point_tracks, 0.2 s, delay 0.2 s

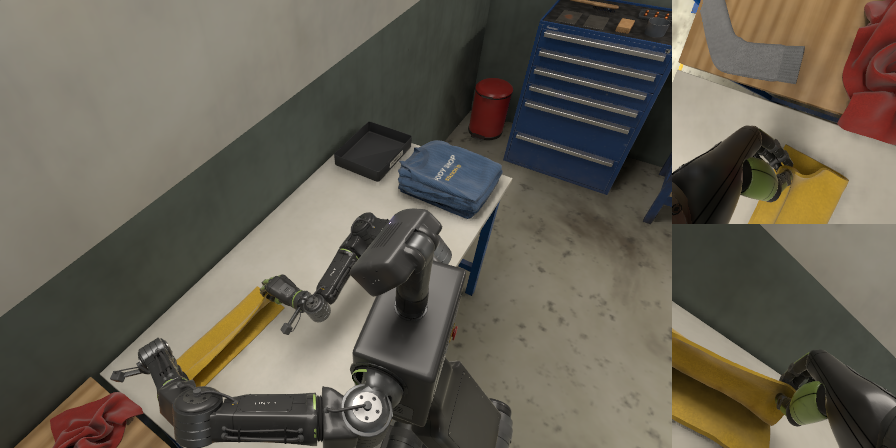R -219 230 1480, -45 29 85, -66 -75 -9, 0, tips 15 43 122, 21 57 124, 4 56 124, -13 53 122, -28 55 109. L -450 451 1289, -18 16 97, -33 -94 9, 0, tips 14 -43 122, 21 -57 125, 4 -56 124, -13 -53 121, -28 -55 109. Base. Camera 1294, -6 -68 -73
0: (279.7, 288.4, 1.378)
1: (268.9, 296.9, 1.481)
2: (264.8, 292.3, 1.479)
3: (0.015, 0.043, 0.122)
4: (0.021, 0.057, 0.124)
5: (0.004, 0.056, 0.124)
6: (-0.013, 0.053, 0.122)
7: (-0.028, 0.055, 0.109)
10: (166.6, 392.4, 1.172)
11: (172.9, 380.6, 1.290)
12: (175.1, 387.5, 1.288)
13: (0.014, -0.043, 0.122)
14: (0.021, -0.057, 0.125)
15: (0.004, -0.056, 0.124)
16: (-0.013, -0.053, 0.121)
17: (-0.028, -0.055, 0.109)
base: (0.000, 0.000, 0.000)

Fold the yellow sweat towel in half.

0: (276.9, 284.2, 1.373)
1: (266.3, 293.1, 1.476)
2: (262.1, 288.5, 1.474)
3: (0.016, 0.051, 0.119)
4: (0.021, 0.051, 0.122)
5: (0.004, 0.054, 0.123)
6: (-0.013, 0.054, 0.122)
7: (-0.028, 0.056, 0.109)
10: (162.7, 388.8, 1.167)
11: (169.3, 376.6, 1.284)
12: (171.5, 383.6, 1.283)
13: (0.017, -0.052, 0.118)
14: (0.021, -0.050, 0.122)
15: (0.004, -0.053, 0.123)
